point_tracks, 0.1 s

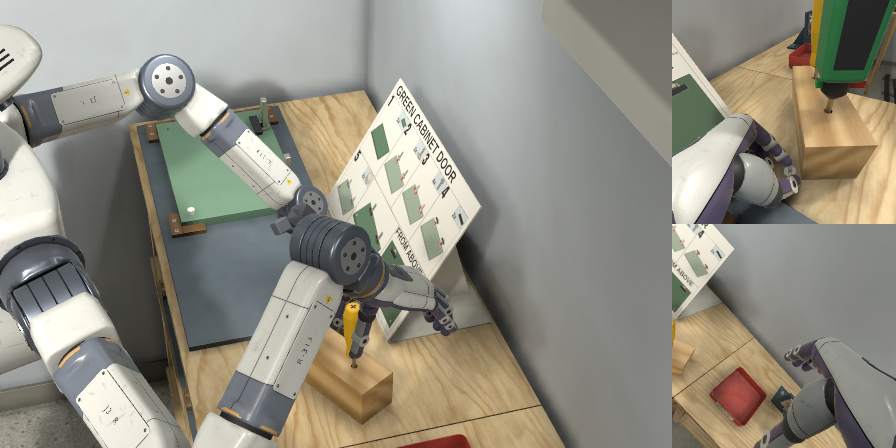R 77 141 1417, 0 79 61, 86 -32 40, 96, tips 15 -12 123, 21 106 124, 4 106 125, -13 107 122, -28 104 102. L -23 190 1893, -25 96 9, -87 -26 42, 4, tips 17 -32 125, 16 -59 126, 6 -43 74, -10 -40 66, -21 -39 59. Base. Camera 1328, 0 -79 -61
0: (397.3, 260.6, 1.343)
1: (356.1, 348.6, 1.394)
2: (431.6, 316.4, 1.440)
3: (0.015, -0.012, 0.123)
4: (0.021, 0.106, 0.124)
5: (0.004, 0.106, 0.125)
6: (-0.013, 0.107, 0.122)
7: (-0.028, 0.104, 0.102)
10: (338.8, 266.4, 1.882)
11: (315.6, 331.4, 1.898)
12: (327.8, 335.7, 1.888)
13: (0.017, -0.032, 0.125)
14: (0.016, -0.059, 0.126)
15: (0.006, -0.043, 0.074)
16: (-0.010, -0.040, 0.066)
17: (-0.021, -0.039, 0.059)
base: (0.000, 0.000, 0.000)

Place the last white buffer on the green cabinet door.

0: (397.7, 260.7, 1.344)
1: (356.5, 348.7, 1.394)
2: (431.9, 316.5, 1.441)
10: (338.2, 264.1, 1.877)
11: (315.9, 329.6, 1.893)
12: (326.0, 333.1, 1.884)
13: (0.016, -0.041, 0.122)
14: (0.017, -0.050, 0.122)
15: (0.007, -0.043, 0.071)
16: (-0.010, -0.040, 0.063)
17: (-0.021, -0.040, 0.057)
